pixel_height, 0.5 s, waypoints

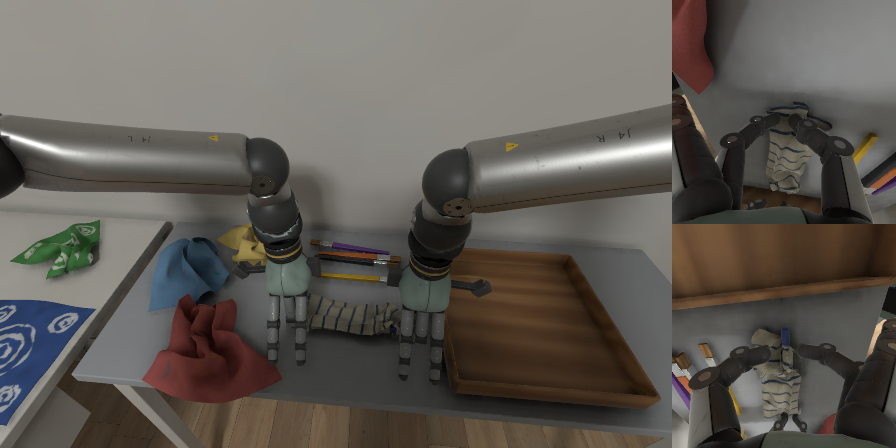R 138 514 327, 0 100 0, -12 0 -99, 27, tips 0 -23 129, 23 103 129, 0 21 130, -23 100 131. L -66 530 353, 12 98 -14, 12 12 99, 7, tips 0 14 145, 23 -102 129, 0 -11 147, -23 -102 130. Base. Camera 552, 0 65 76, 100 0 0

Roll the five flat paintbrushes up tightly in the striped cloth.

R412329015501501500499t500500500i500500500m500500500r500503497 L300314020500500500502t500501501i500500500m500500500r500498499 B500500500
